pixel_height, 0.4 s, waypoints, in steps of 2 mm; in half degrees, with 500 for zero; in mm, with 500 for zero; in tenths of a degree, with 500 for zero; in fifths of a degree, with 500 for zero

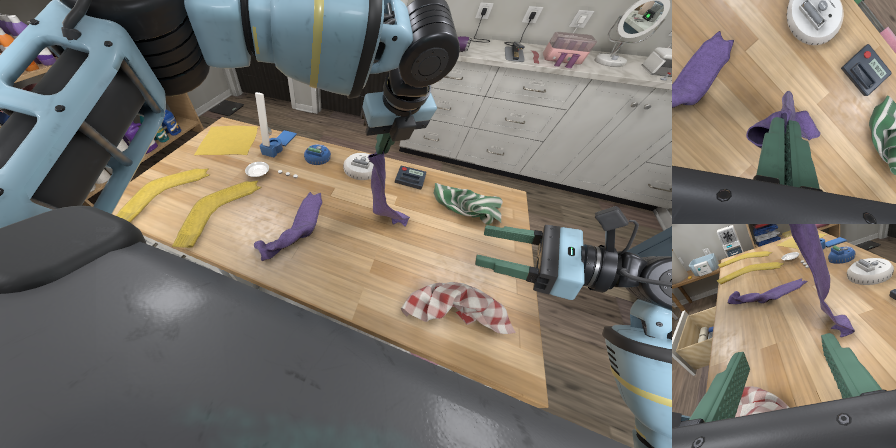R 280 368 237, -80 34 50, 54 2 84, 68. L 98 289 431, -6 94 34, 98 -1 21, 2. Base. Head 22 52. Camera 1384, 0 79 62, 100 0 0

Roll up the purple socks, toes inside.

R487245508 L366162532490486496499 B500500500
